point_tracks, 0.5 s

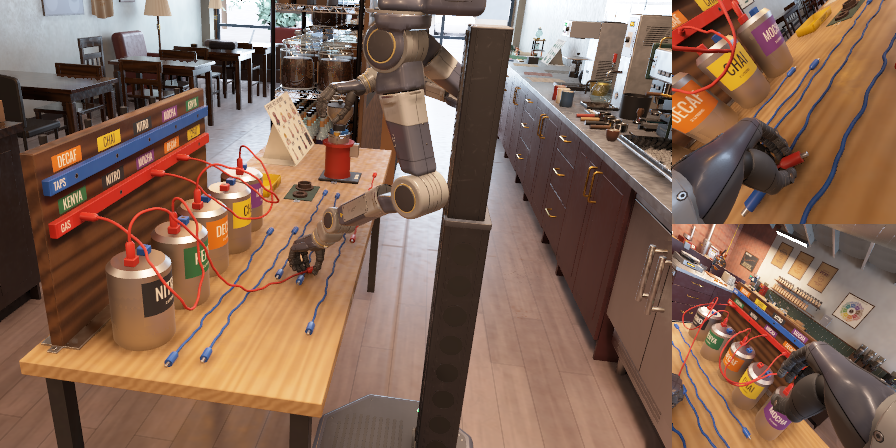R -18 -318 1684, -46 88 10, -81 -37 -45, 26, tips 15 27 124, 21 67 125, 4 67 125, -13 68 122, -28 70 109. L -72 124 1601, -3 86 51, 75 36 -56, 19, tips 15 -30 125, 21 -63 125, 4 -64 125, -12 -64 121, -28 -66 110. Base. Camera 734, 4 -93 -37
0: (347.4, 78.6, 1.672)
1: (335.0, 119.0, 1.694)
2: (322.4, 111.9, 1.674)
3: (0.015, 0.027, 0.124)
4: (0.021, 0.067, 0.125)
5: (0.004, 0.067, 0.125)
6: (-0.013, 0.068, 0.122)
7: (-0.028, 0.070, 0.109)
10: (309.7, 230.5, 1.540)
11: (314.3, 269.8, 1.590)
12: (304.5, 264.3, 1.612)
13: (0.015, -0.030, 0.125)
14: (0.021, -0.063, 0.125)
15: (0.004, -0.064, 0.125)
16: (-0.012, -0.064, 0.121)
17: (-0.028, -0.066, 0.110)
base: (0.000, 0.000, 0.000)

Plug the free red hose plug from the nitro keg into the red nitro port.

0: (347.3, 78.5, 1.672)
1: (335.0, 118.9, 1.694)
2: (322.3, 111.9, 1.673)
4: (0.021, 0.068, 0.125)
10: (310.1, 232.3, 1.541)
11: (312.7, 270.4, 1.595)
12: (307.6, 267.6, 1.606)
13: (0.017, -0.051, 0.118)
14: (0.020, -0.052, 0.122)
15: (0.004, -0.059, 0.124)
16: (-0.012, -0.056, 0.122)
17: (-0.028, -0.059, 0.109)
